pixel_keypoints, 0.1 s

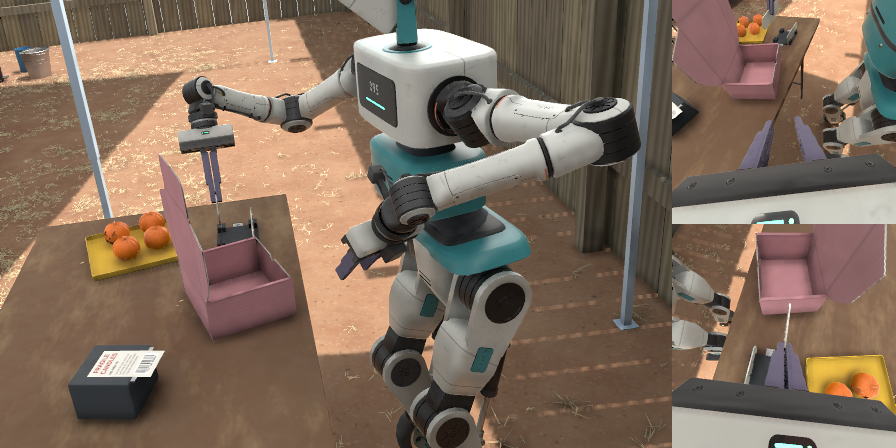R -283 -63 1817, 17 98 -8, -98 16 -13, 2. L 32 77 1380, -33 44 84, 82 -32 48, 39. Base. Camera 1633, -9 -90 -42

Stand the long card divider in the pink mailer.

R373397476389471476376474475 L541520500 B500500500
